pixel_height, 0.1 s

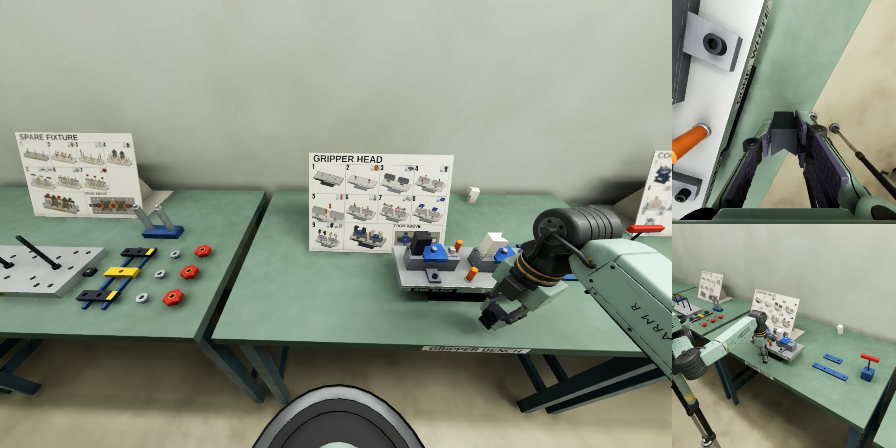R 350 468 242, 0 100 0, 37 0 -93, 27. Base. Head 1 41. Camera 538, 0 65 76, 100 0 0

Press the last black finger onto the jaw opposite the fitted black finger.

R495305089500503500473 B500500500
